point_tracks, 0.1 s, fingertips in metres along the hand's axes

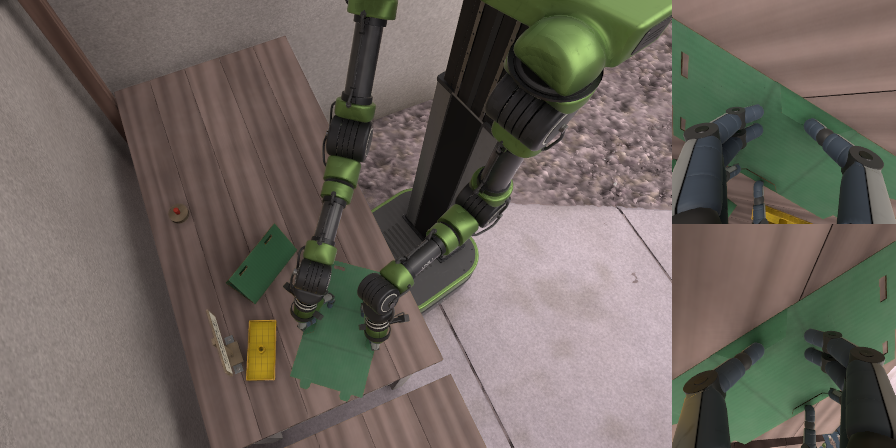R -46 241 1336, 23 28 93, 61 -78 8, 44, tips 0 -31 145, 12 30 146, -12 30 147. L 91 275 1315, -7 21 98, 13 97 -20, 45, tips 0 31 145, 12 -30 147, -12 -31 147. Base. Camera 2194, -3 -41 -91
0: (306.0, 305.4, 1.224)
1: (311.1, 319.8, 1.333)
2: (325.4, 301.3, 1.339)
3 thumb: (0.000, -0.031, 0.145)
4 index: (0.012, 0.030, 0.146)
5 middle: (-0.012, 0.030, 0.147)
10: (375.3, 324.1, 1.198)
11: (370.4, 336.5, 1.309)
12: (367.0, 312.4, 1.322)
13 thumb: (0.000, 0.031, 0.145)
14 index: (0.012, -0.030, 0.147)
15 middle: (-0.012, -0.031, 0.147)
base: (0.000, 0.000, 0.000)

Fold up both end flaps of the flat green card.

0: (302.7, 304.1, 1.218)
1: (308.1, 318.7, 1.328)
2: (322.7, 299.7, 1.333)
4 index: (0.012, 0.030, 0.147)
5 middle: (-0.012, 0.030, 0.146)
10: (378.3, 324.6, 1.191)
11: (373.0, 336.8, 1.302)
12: (369.6, 312.4, 1.315)
13 thumb: (0.000, 0.031, 0.146)
14 index: (0.012, -0.031, 0.147)
